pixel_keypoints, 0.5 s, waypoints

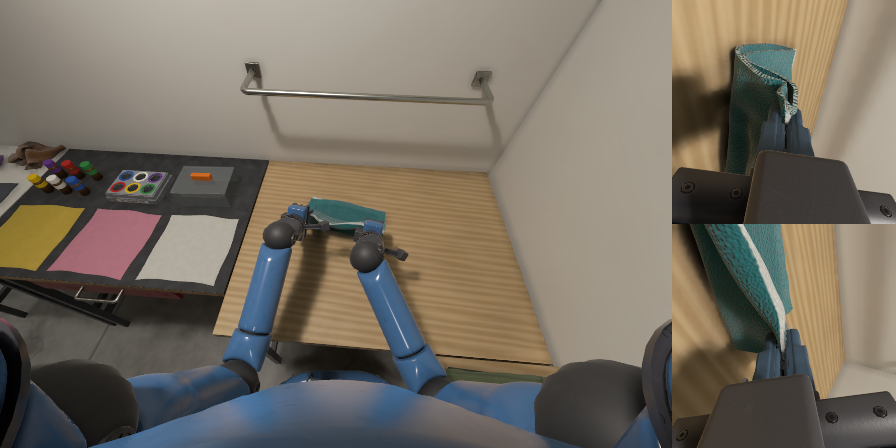R 116 9 811, 20 -29 94, 15 -93 -32, 8. L -90 -34 842, 20 -28 94, 15 -94 -32, 6. Base. Head 0 55. Camera 1412, 0 -57 -82

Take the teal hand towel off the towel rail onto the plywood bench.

R529549519533530515533523519 L456525518469502518469510514
